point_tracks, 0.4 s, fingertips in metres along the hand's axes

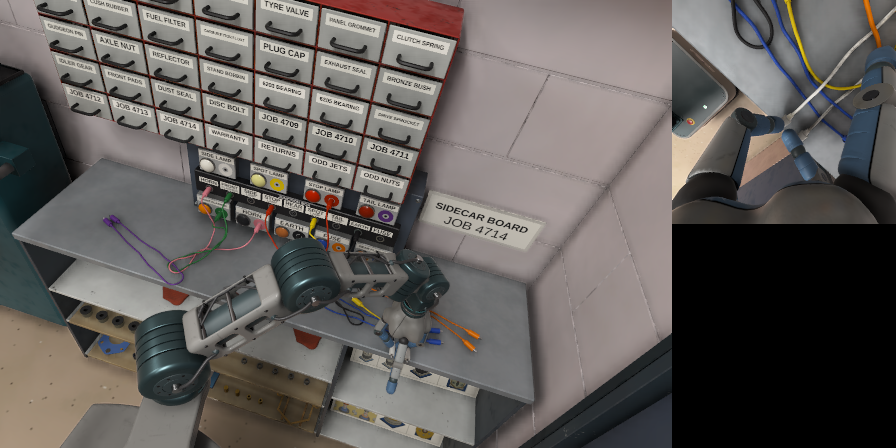R 147 296 1039, -15 70 70, 97 25 -5, 3, tips 0 -13 154, 121 0 141, 0 9 153, -122 0 140. Base. Camera 1644, 14 -70 -70
0: (407.6, 316.5, 0.956)
1: (390.2, 341.9, 1.040)
2: (399.1, 344.4, 1.039)
3 thumb: (0.000, -0.013, 0.154)
4 index: (0.121, 0.000, 0.141)
5 middle: (0.000, 0.009, 0.153)
6 ring: (-0.122, 0.000, 0.140)
base: (0.000, 0.000, 0.000)

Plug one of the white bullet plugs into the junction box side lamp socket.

0: (405.6, 320.1, 0.967)
1: (386.4, 344.5, 1.051)
2: (399.7, 347.9, 1.050)
3 thumb: (0.000, -0.017, 0.158)
4 index: (0.124, 0.000, 0.138)
5 middle: (0.000, 0.017, 0.158)
6 ring: (-0.124, 0.000, 0.138)
